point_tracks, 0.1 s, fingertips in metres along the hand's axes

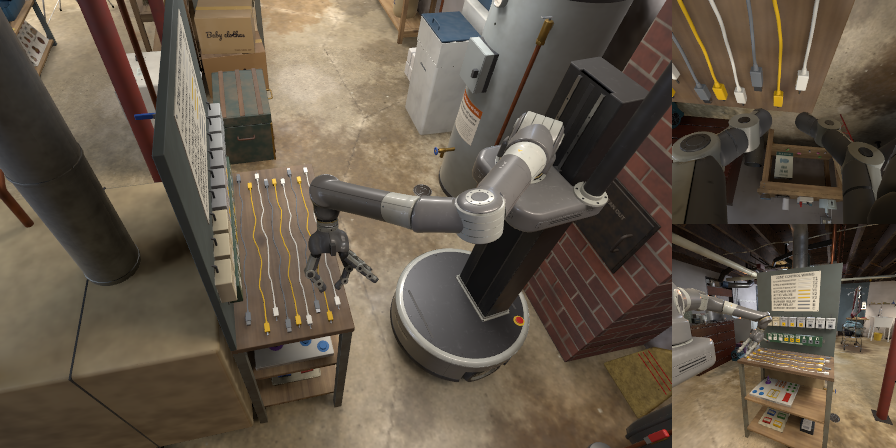R -16 173 1214, 4 93 38, 97 -12 20, 24, tips 0 -25 176, 30 125 157, 0 22 178, -30 125 157. Base. Camera 1919, 3 -63 -77
0: (327.6, 245.3, 1.169)
1: (322.1, 283.8, 1.210)
2: (336.7, 281.5, 1.219)
3 thumb: (0.000, -0.025, 0.176)
4 index: (0.030, 0.125, 0.157)
5 middle: (0.000, 0.022, 0.178)
6 ring: (-0.030, 0.125, 0.157)
base: (0.000, 0.000, 0.000)

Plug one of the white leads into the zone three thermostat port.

0: (331.0, 248.3, 1.189)
1: (327.4, 286.9, 1.226)
2: (341.8, 284.0, 1.235)
